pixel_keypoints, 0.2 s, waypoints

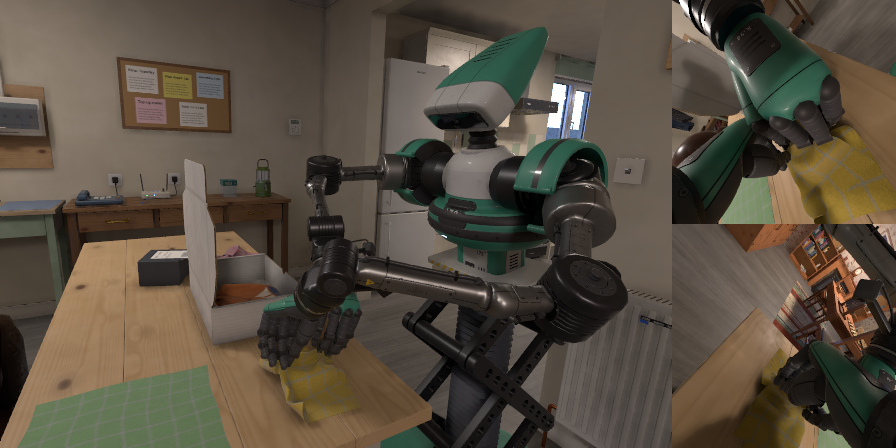R -3 219 662, -23 97 9, 46 19 -87, 0, tips 14 52 120, 21 48 124, 3 50 127, -13 48 121, -28 50 109. L -78 227 616, -23 97 11, 47 21 -86, 0, tips 16 -52 122, 22 -65 126, 5 -41 122, -12 -49 122, -28 -51 110. Base. Camera 1205, 3 -98 -21

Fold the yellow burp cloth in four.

R508575500490663512499677490t501476504i500517501m501514499r499519501l499519501 L469590487457703475448685500t499525502i499498499m499475504r499482501l500482500 B500500500
